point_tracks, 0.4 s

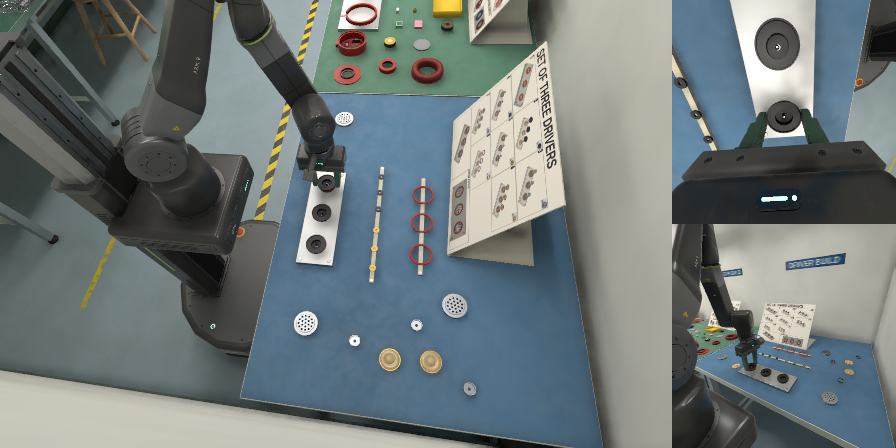R -25 -111 980, 9 47 88, -99 -8 15, 49. Base. Camera 840, -9 -47 -88
0: (319.6, 150.8, 0.875)
1: (338.6, 181.2, 0.975)
2: (312.6, 179.5, 0.985)
base: (0.000, 0.000, 0.000)

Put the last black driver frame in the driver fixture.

0: (319.6, 152.0, 0.880)
1: (341.4, 182.3, 0.979)
2: (309.9, 180.3, 0.991)
